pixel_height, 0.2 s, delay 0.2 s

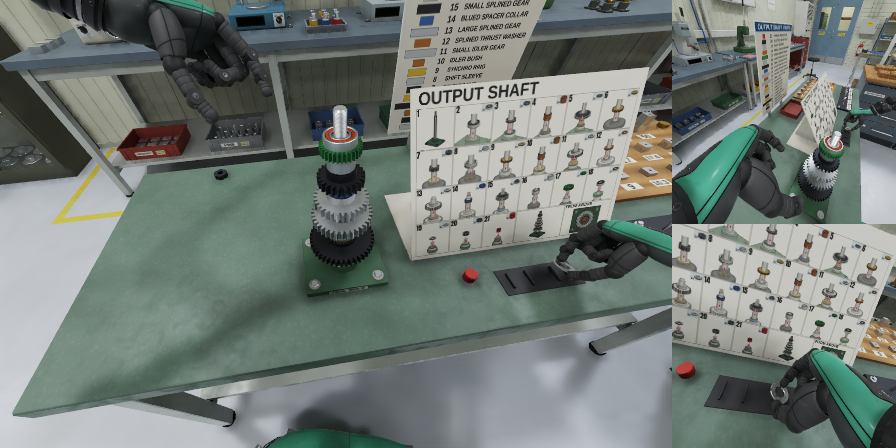R 396 392 240, -34 94 4, 11 0 99, 10, tips 16 29 123, 15 66 125, 6 44 67, -10 40 59, -21 39 54. L -123 129 322, 50 79 -37, -59 -1 -81, 47, tips 15 -4 124, 15 -89 125, 7 -44 75, -10 -40 66, -22 -39 59. Base. Camera 430, -2 75 66, 100 3 0

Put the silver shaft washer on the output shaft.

R553237105500488500490t500514496i503483495m500500497r500501498l500501498 L237097301500500500499t500500500i500500500m500500500r500500500l500500500 B500500500
